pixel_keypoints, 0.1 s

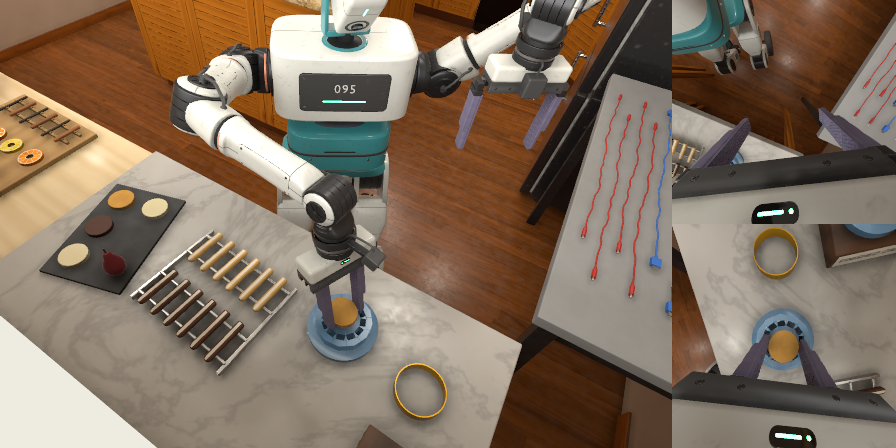R 14 162 735, 9 76 64, -82 42 -39, 56. L 312 -164 775, -5 63 77, 100 -1 7, 128. Base. Camera 1618, 5 -63 -77

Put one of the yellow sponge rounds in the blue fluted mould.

R503566503524618500494647503 L682292500693375500620374500 B500500500
